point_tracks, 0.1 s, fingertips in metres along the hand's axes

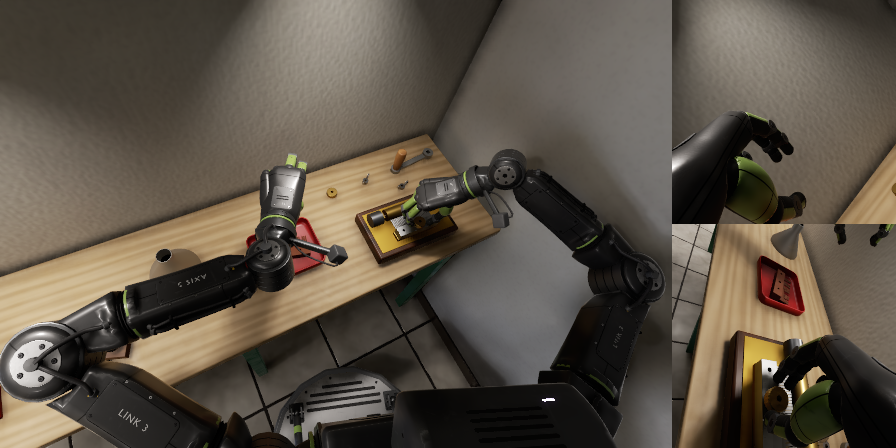R 200 -9 840, -13 47 87, -99 -8 -11, 30, tips 15 24 125, 24 69 125, 6 70 125, -10 40 66, -22 39 59. L -82 -78 707, -7 -20 98, -14 97 19, 42, tips 15 -19 124, 24 -75 126, 6 -75 125, -10 -40 66, -22 -39 59. Base. Camera 799, 10 -48 -87
0: (439.8, 191.1, 0.735)
1: (430.2, 220.1, 0.842)
2: (409.7, 218.3, 0.837)
3 thumb: (0.015, 0.024, 0.125)
4 index: (0.024, 0.069, 0.125)
5 middle: (0.006, 0.070, 0.125)
6 ring: (-0.010, 0.040, 0.066)
7 little: (-0.022, 0.039, 0.059)
10: (290.5, 190.1, 0.590)
11: (291.8, 198.8, 0.713)
12: (295.5, 167.7, 0.701)
13 thumb: (0.015, -0.019, 0.124)
14 index: (0.024, -0.075, 0.126)
15 middle: (0.006, -0.075, 0.125)
16 ring: (-0.010, -0.040, 0.066)
17 little: (-0.022, -0.039, 0.059)
base: (0.000, 0.000, 0.000)

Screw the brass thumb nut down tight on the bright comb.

0: (438.3, 191.7, 0.738)
1: (428.8, 216.6, 0.850)
2: (410.9, 223.1, 0.836)
4 index: (0.024, 0.070, 0.125)
7 little: (-0.021, 0.039, 0.059)
10: (290.2, 190.4, 0.590)
11: (291.7, 199.1, 0.713)
12: (295.3, 167.9, 0.701)
14 index: (0.024, -0.076, 0.125)
15 middle: (0.006, -0.076, 0.125)
